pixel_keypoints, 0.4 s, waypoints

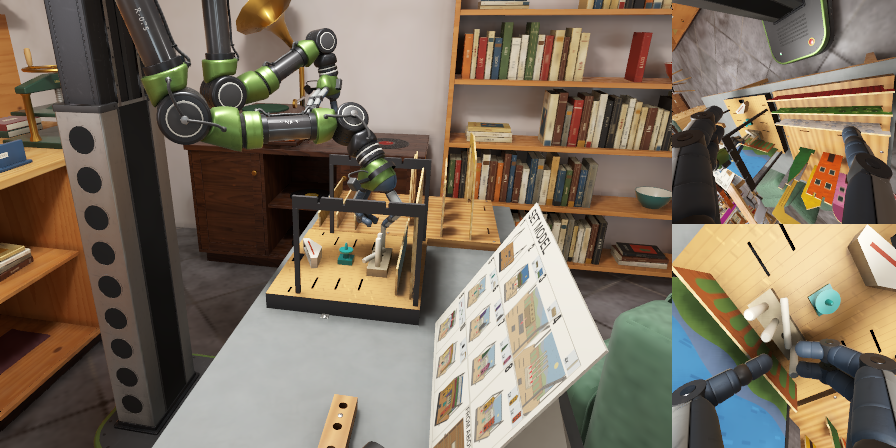R 96 6 1120, 6 94 32, -76 -17 63, 22, tips 0 -20 129, 12 19 131, -12 19 131. L -35 -305 1497, -12 97 -20, 51 23 83, 126, tips 0 75 146, 12 -74 147, -12 -75 147. Base. Camera 529, 0 -93 -38

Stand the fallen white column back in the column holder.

R539471524549550522532543525t500500500i500501500m500500500 L492292500t500500500i500500500m500500500 B500500500
